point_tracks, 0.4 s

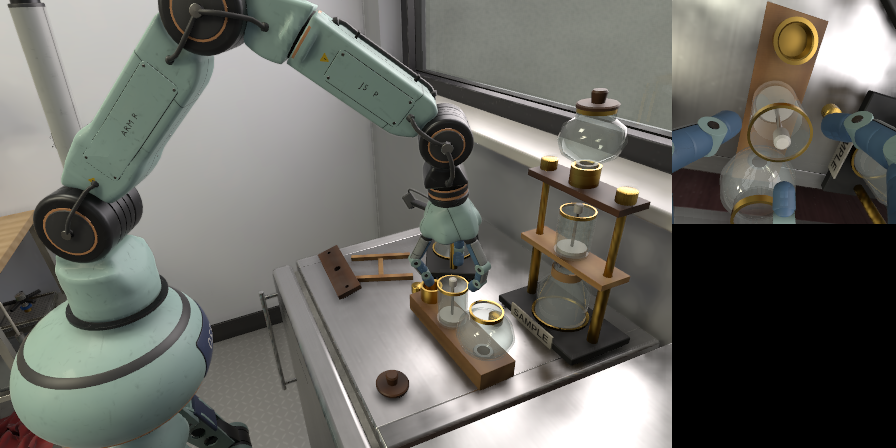R 201 84 736, 20 83 52, 97 -22 -1, 64, tips 0 -42 147, 33 19 147, -34 20 147. Base. Camera 589, -11 -87 -48
0: (448.5, 213.1, 0.673)
1: (428.7, 277.6, 0.736)
2: (476.8, 266.6, 0.735)
3: (0.000, -0.042, 0.147)
4: (0.033, 0.019, 0.147)
5: (-0.034, 0.020, 0.147)
base: (0.000, 0.000, 0.000)

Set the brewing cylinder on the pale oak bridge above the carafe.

0: (451.7, 212.4, 0.676)
1: (430.8, 281.3, 0.727)
2: (474.4, 264.2, 0.747)
3: (0.000, -0.041, 0.147)
4: (0.036, 0.021, 0.146)
5: (-0.036, 0.021, 0.146)
